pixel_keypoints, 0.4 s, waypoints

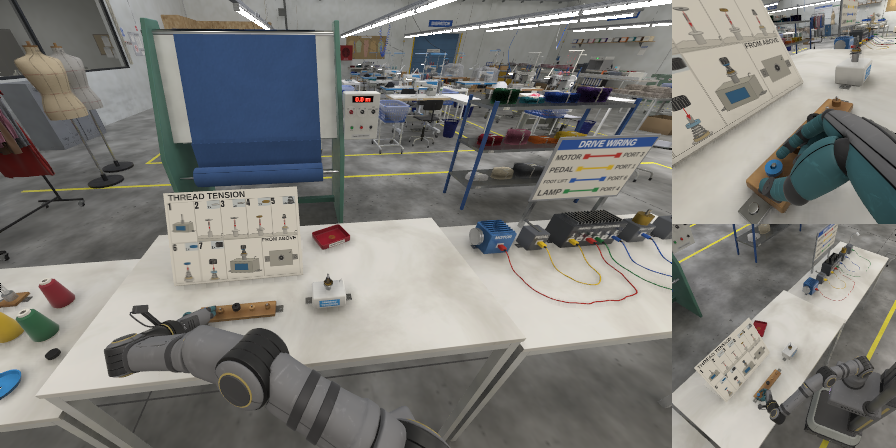R -375 248 708, -30 13 95, 92 -22 32, 15, tips 13 20 105, 13 59 105, 5 36 62. Base. Camera 635, 0 -82 -57

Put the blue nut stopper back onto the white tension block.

R358644502363630503374626500t500505500i500496500m500500499 B500500500
